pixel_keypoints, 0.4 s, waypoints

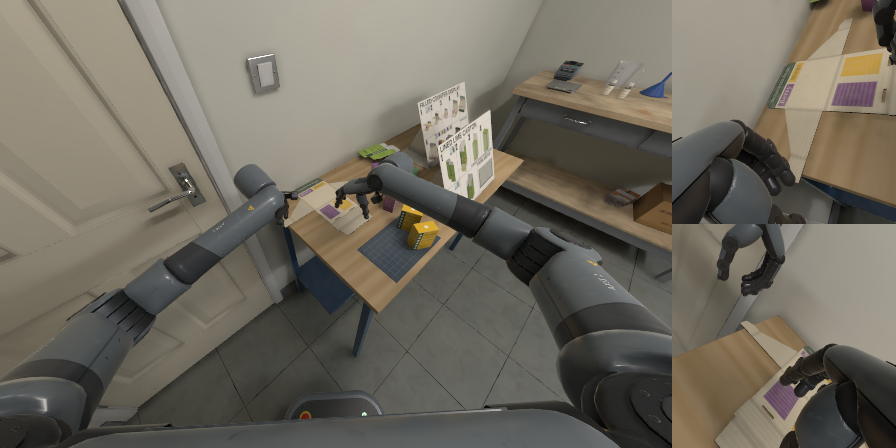R 55 -51 754, -2 65 76, -84 -42 35, 91, tips 16 -7 123, 28 100 125, 6 100 125, -17 100 121. L -175 -15 730, 2 76 64, 5 64 -76, 26, tips 17 -26 123, 25 -67 124, 6 -69 124, -15 -70 121. Base. Camera 639, 0 -66 -75

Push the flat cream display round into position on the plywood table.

R504450544521495547487484528t501498500i500502500m500502500r500502500 L438444500445499495447483505t500502501i500498502m500499500r500500500 B501500500
